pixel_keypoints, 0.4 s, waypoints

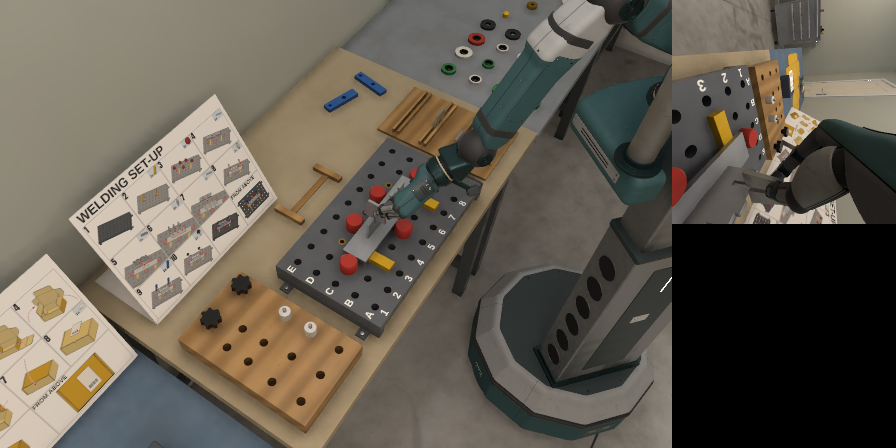R 98 -31 1352, -60 17 78, -55 62 -56, 0, tips 16 38 124, 17 53 126, 6 45 63. Base. Camera 2050, 0 -60 -80

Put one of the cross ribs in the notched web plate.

R584464507t502512496i501488495m500499501
